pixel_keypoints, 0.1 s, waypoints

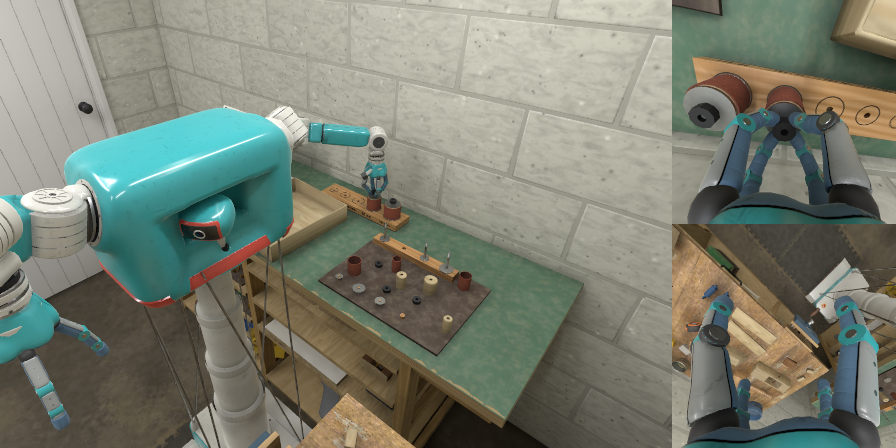R -366 194 506, -4 86 51, 68 -35 64, 126, tips 0 -73 123, 72 0 123, 0 72 123, -72 0 123. L 147 -124 1557, 2 82 57, -98 14 -17, 19, tips 0 16 122, 16 0 123, 0 -16 122, -17 0 123. Base. Camera 901, -1 -82 -58

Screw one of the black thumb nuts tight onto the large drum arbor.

R170625497138792500267684499 L539407501535450504540451497t500488494i480502489m500517490r520502489 B501500500
